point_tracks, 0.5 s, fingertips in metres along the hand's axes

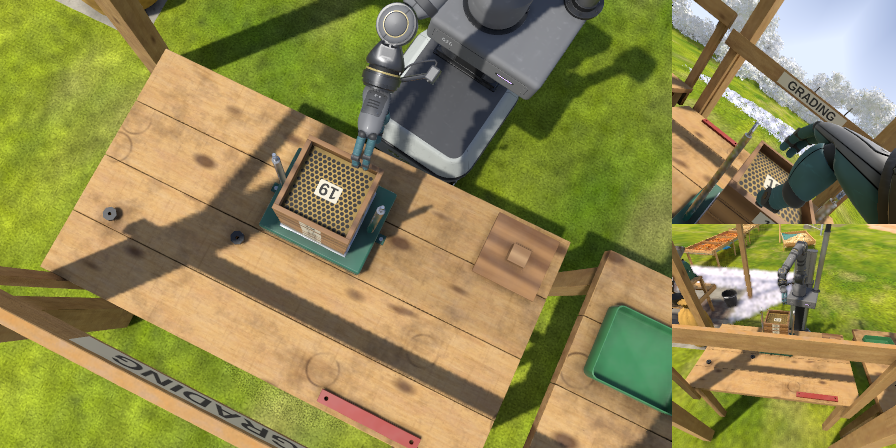R 62 -130 950, -2 57 82, -42 74 -52, 56, tips 12 5 105, 18 74 105, 3 74 106. Base. Camera 1276, 1 -15 -99
0: (375.3, 99.4, 0.852)
1: (377.5, 136.4, 0.970)
2: (361.2, 164.9, 0.930)
3 thumb: (0.012, 0.005, 0.105)
4 index: (0.018, 0.074, 0.105)
5 middle: (0.003, 0.074, 0.106)
base: (0.000, 0.000, 0.000)

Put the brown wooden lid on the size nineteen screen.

0: (451.3, 145.0, 0.902)
1: (435.6, 164.4, 1.026)
2: (421.4, 194.7, 0.993)
